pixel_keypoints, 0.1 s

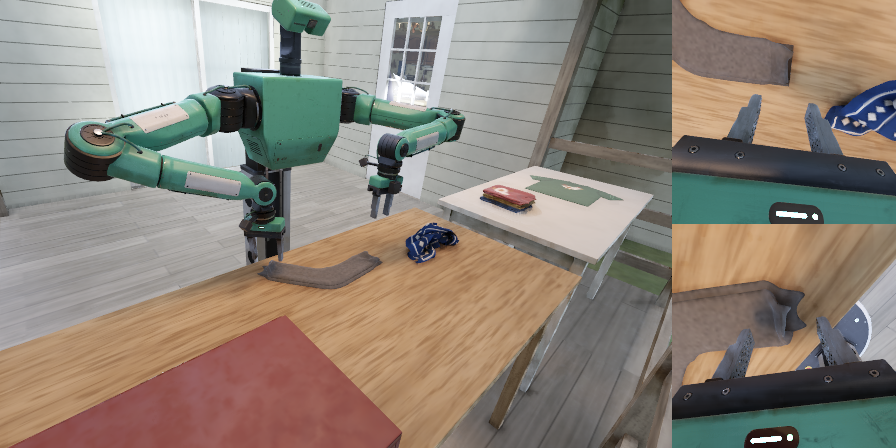R -206 95 994, 0 90 43, -99 -6 13, 70. L 141 -36 1049, -13 91 39, 73 -18 65, 49. Base. Camera 1391, 7 -90 -44

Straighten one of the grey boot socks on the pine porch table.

R427494501 L550427500 B500500500
